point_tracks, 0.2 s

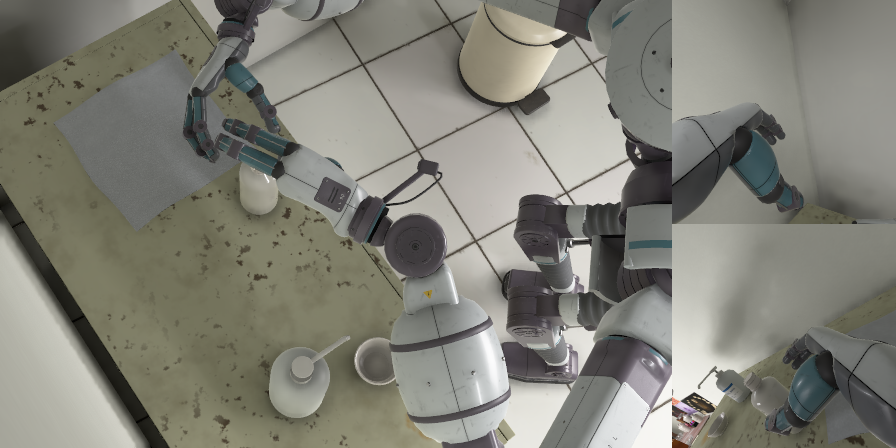R -159 -146 1584, 43 90 4, -87 43 -24, 92, tips 21 2 153, 30 114 155, 6 114 154. L -102 -104 1285, -66 -37 65, 60 26 75, 95, tips 22 0 153, 30 -116 155, 6 -116 154. Camera 1565, 9 -35 -93
0: (209.0, 70.9, 1.579)
1: (269.8, 122.5, 1.597)
2: (210.1, 149.5, 1.570)
3: (0.021, 0.002, 0.153)
4: (0.030, 0.114, 0.155)
5: (0.006, 0.114, 0.154)
10: (316.8, 176.1, 1.207)
11: (287.0, 159.4, 1.329)
12: (230.7, 132.3, 1.242)
13: (0.022, 0.000, 0.153)
14: (0.030, -0.116, 0.155)
15: (0.006, -0.116, 0.154)

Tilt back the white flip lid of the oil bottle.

0: (213.3, 82.1, 1.581)
1: (274.4, 133.1, 1.600)
2: (215.2, 160.8, 1.573)
3: (0.022, 0.002, 0.153)
4: (0.030, 0.113, 0.155)
10: (316.9, 176.2, 1.207)
11: (287.0, 159.5, 1.329)
12: (230.8, 132.4, 1.242)
15: (0.006, -0.115, 0.154)
